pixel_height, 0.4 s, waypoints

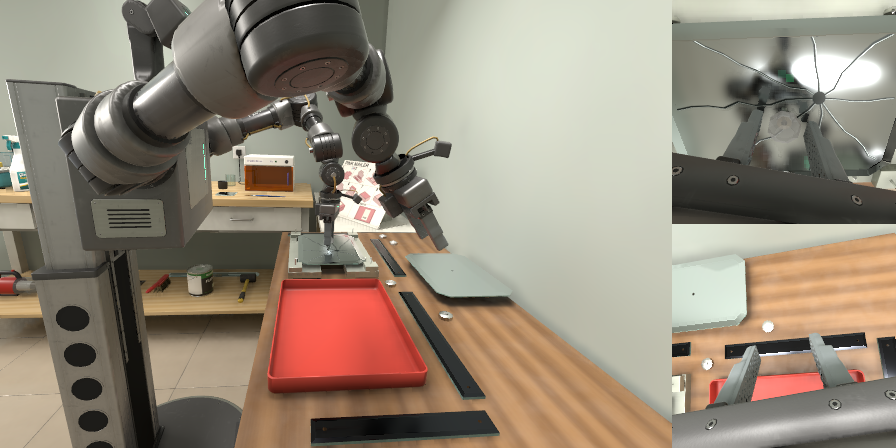R 177 161 543, 56 82 12, 21 0 -98, 54. L -11 306 962, 0 100 0, -14 0 -99, 46. Base. Camera 366, 1 26 97, 100 -4 0

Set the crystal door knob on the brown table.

R430235205 L328237061499612500500 B500500501
